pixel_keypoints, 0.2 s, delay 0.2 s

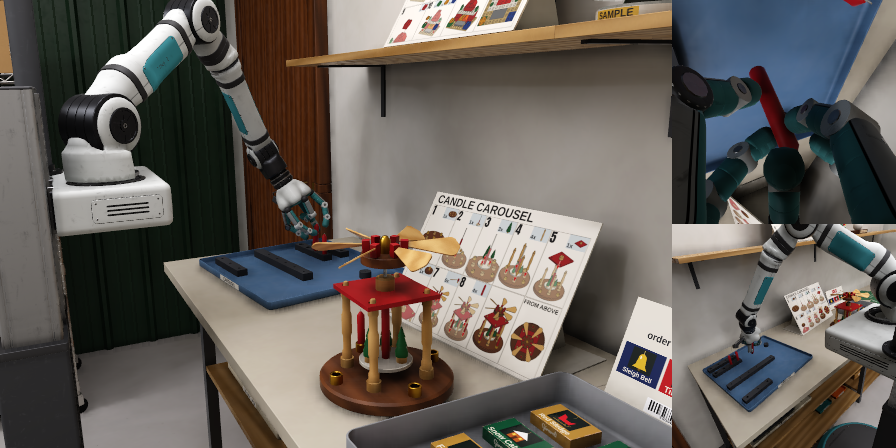R -56 13 1703, 56 81 17, 78 -45 -43, 43, tips 0 -39 147, 13 -3 146, 17 23 147, 13 -17 93, -13 -3 146. Base. Camera 506, -2 -98 -22

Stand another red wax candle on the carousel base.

R463454438477521438494509422t500500500i494501497m500500500r499500500l506501497 B500500500
